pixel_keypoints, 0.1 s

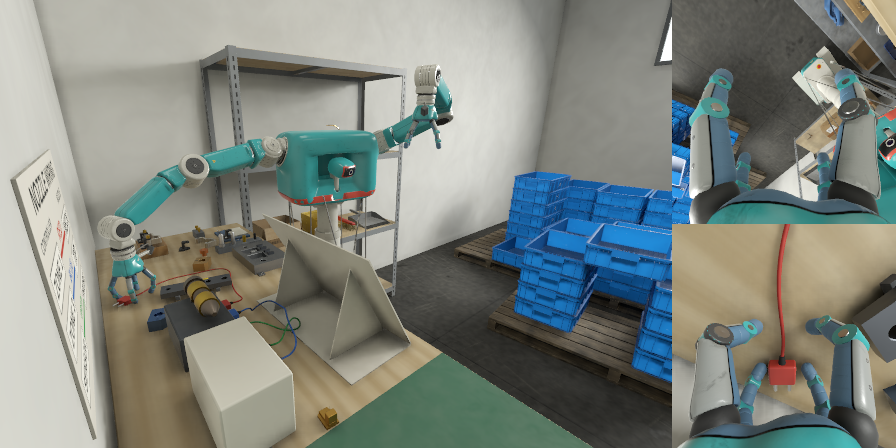R -612 212 983, 3 93 36, 46 31 -83, 64, tips 0 -39 123, 39 0 123, 0 39 123, -39 0 123. L 297 -273 1101, 1 95 30, -87 15 -46, 126, tips 0 73 123, 73 0 123, 0 -73 123, -73 0 123. Base. Camera 510, -1 -95 -30

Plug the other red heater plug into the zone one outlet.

R290551503301596493300610513t500511500i488500500m500487500r511500500 L588325501
